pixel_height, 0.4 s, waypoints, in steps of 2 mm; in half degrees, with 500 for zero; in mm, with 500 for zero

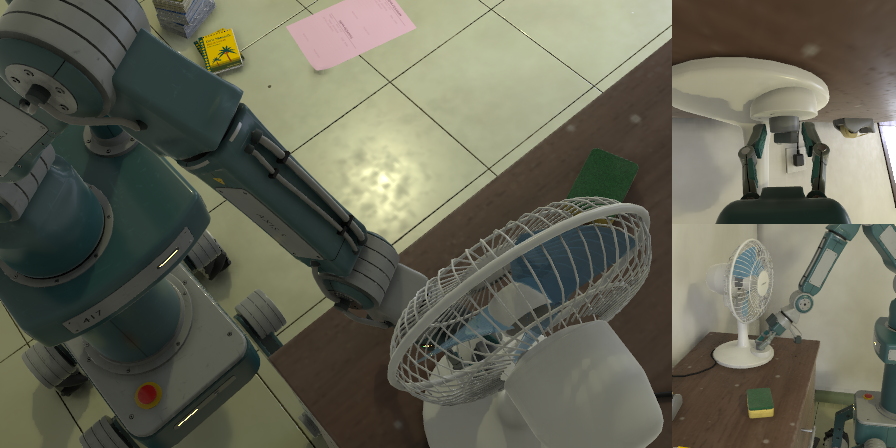R 87 845 275, 68 68 -27, 37 0 93, 39. Camera 1699, -9 88 47, 99 10 0

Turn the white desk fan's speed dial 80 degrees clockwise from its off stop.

R485355427500500500480
